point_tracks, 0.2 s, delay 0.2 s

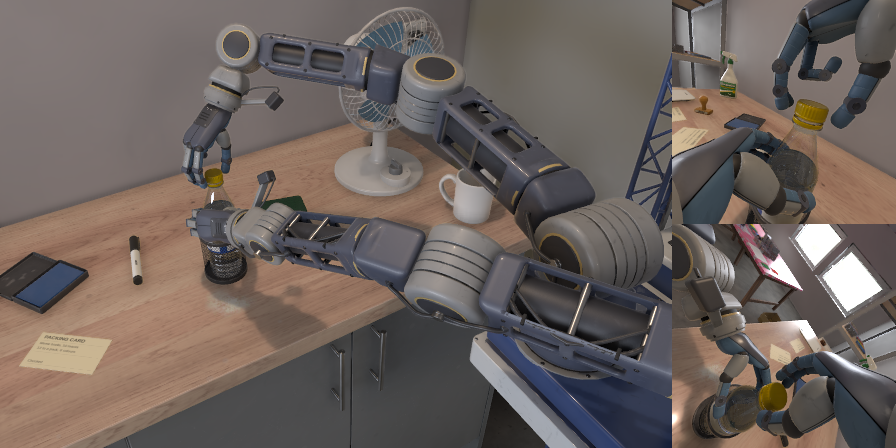R -213 -86 1089, 2 81 59, -65 46 -61, 40, tips 13 13 104, 20 66 105, 5 66 105, -8 34 55. L -211 -18 1137, -7 -14 99, 100 -6 6, 54, tips 13 -7 105, 18 -72 105, 4 -74 105, -10 -72 102. Camera 798, -1 -80 -60
0: (201.9, 109.6, 1.018)
1: (224.9, 166.1, 1.107)
2: (198.1, 180.3, 1.070)
3: (0.013, 0.013, 0.104)
4: (0.020, 0.066, 0.105)
5: (0.005, 0.066, 0.105)
6: (-0.008, 0.034, 0.055)
10: (210.2, 222.7, 1.019)
11: (239.1, 211.9, 1.139)
12: (197.8, 214.3, 1.135)
13: (0.013, -0.007, 0.105)
14: (0.018, -0.072, 0.105)
15: (0.004, -0.074, 0.105)
16: (-0.010, -0.072, 0.102)

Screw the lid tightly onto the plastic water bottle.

0: (202.2, 108.4, 1.017)
1: (218.9, 165.4, 1.105)
2: (204.1, 178.5, 1.071)
3: (0.012, 0.019, 0.104)
4: (0.020, 0.062, 0.105)
5: (0.005, 0.062, 0.105)
6: (-0.008, 0.034, 0.054)
10: (210.4, 223.0, 1.019)
11: (235.0, 212.6, 1.140)
12: (202.1, 214.4, 1.136)
13: (0.010, -0.031, 0.102)
14: (0.017, -0.059, 0.104)
15: (0.004, -0.068, 0.104)
16: (-0.010, -0.068, 0.102)
